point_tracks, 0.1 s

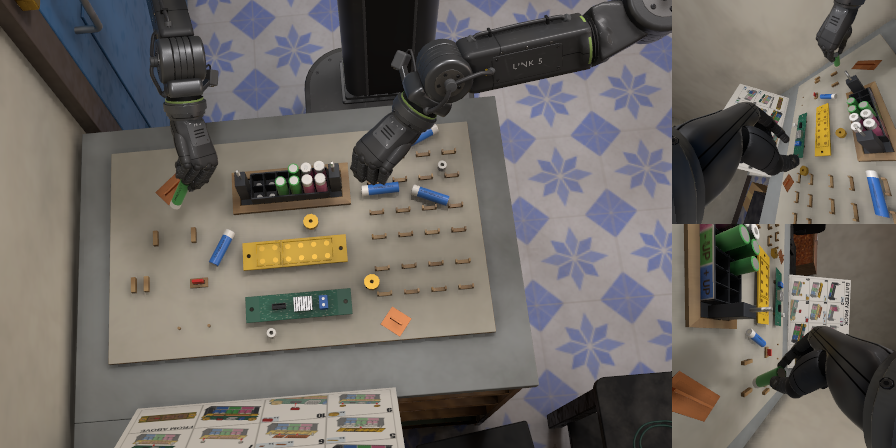R -241 -71 1354, -43 63 64, 63 72 -29, 6, tips 13 26 104, 13 52 106, 5 37 55, -8 34 49, -18 34 45. L 53 -80 1253, -5 50 86, 80 -50 33, 11, tips 13 -23 105, 13 -56 106, 5 -37 62, -8 -34 55, -18 -33 50. Base. Camera 1364, -6 -32 -95
0: (211.3, 127.1, 1.276)
1: (182.1, 173.8, 1.357)
2: (191.4, 185.0, 1.350)
3: (0.013, 0.026, 0.104)
4: (0.013, 0.052, 0.106)
5: (0.005, 0.037, 0.055)
6: (-0.008, 0.034, 0.049)
7: (-0.018, 0.034, 0.045)
10: (377.6, 121.5, 1.150)
11: (378.5, 165.2, 1.258)
12: (362.3, 174.9, 1.248)
13: (0.013, -0.023, 0.105)
14: (0.013, -0.056, 0.106)
15: (0.005, -0.037, 0.062)
16: (-0.008, -0.034, 0.055)
17: (-0.018, -0.033, 0.050)
base: (0.000, 0.000, 0.000)

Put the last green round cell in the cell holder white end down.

0: (212.5, 111.9, 1.215)
1: (197.5, 158.8, 1.311)
2: (205.5, 167.3, 1.306)
3: (0.014, 0.039, 0.100)
4: (0.015, 0.038, 0.100)
5: (0.005, 0.037, 0.054)
6: (-0.008, 0.035, 0.047)
7: (-0.018, 0.035, 0.043)
10: (377.6, 121.6, 1.149)
11: (378.6, 165.2, 1.258)
12: (362.2, 175.0, 1.248)
13: (0.012, -0.023, 0.105)
16: (-0.008, -0.034, 0.056)
